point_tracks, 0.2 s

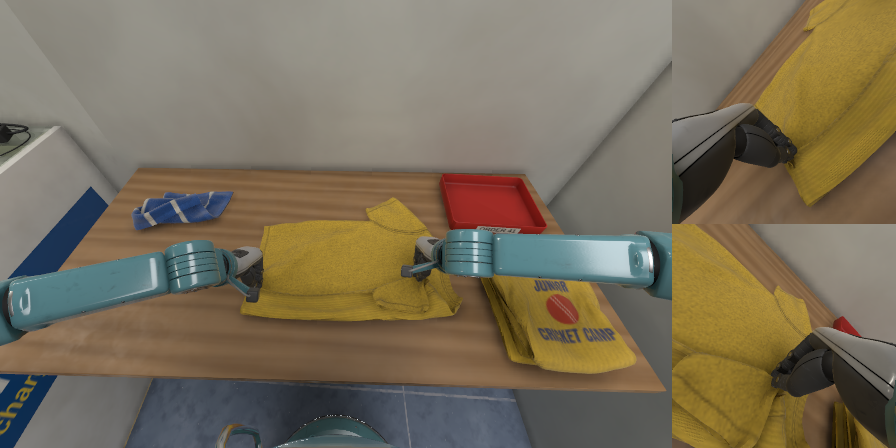R 191 115 620, -1 73 69, 7 -68 73, 0, tips 15 40 124, 21 48 125, 4 48 125. L -181 136 608, -2 72 69, -18 68 -71, 0, tips 14 -47 123, 22 -48 125, 4 -46 124. Base. Head 0 50. Camera 580, 0 -64 -77
0: (431.7, 236.7, 0.537)
1: (418.9, 276.6, 0.612)
2: (417.5, 269.4, 0.627)
3: (0.015, 0.040, 0.124)
4: (0.021, 0.048, 0.125)
5: (0.004, 0.048, 0.125)
10: (242.7, 248.2, 0.525)
11: (252.7, 287.2, 0.600)
12: (256.1, 279.8, 0.615)
13: (0.014, -0.047, 0.123)
14: (0.022, -0.048, 0.125)
15: (0.004, -0.046, 0.124)
base: (0.000, 0.000, 0.000)
head: (0.000, 0.873)

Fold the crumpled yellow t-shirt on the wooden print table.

0: (431.1, 237.0, 0.539)
1: (418.6, 276.2, 0.615)
2: (417.3, 269.0, 0.629)
3: (0.019, 0.075, 0.106)
4: (0.018, 0.024, 0.112)
5: (0.005, 0.037, 0.118)
10: (242.6, 248.8, 0.525)
11: (252.7, 287.5, 0.601)
12: (256.2, 280.0, 0.616)
13: (0.020, -0.078, 0.106)
14: (0.018, -0.025, 0.112)
15: (0.005, -0.037, 0.119)
